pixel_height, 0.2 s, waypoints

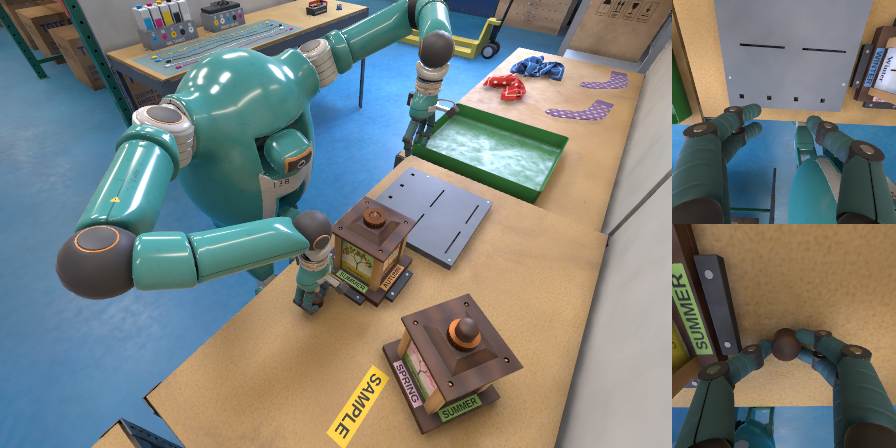R -39 649 375, 0 100 1, -59 1 -80, 23, tips 0 -20 145, 12 21 146, -12 20 146. L 214 471 731, -1 100 -1, -61 -1 -79, 49, tips 0 34 145, 12 -33 146, -12 -33 147. Base. Camera 647, 1 73 68, 100 -1 0

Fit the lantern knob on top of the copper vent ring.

R316293012500500500485t500512496i500491498m500491497 L414144176500500500501t500499500i500500500m500500500
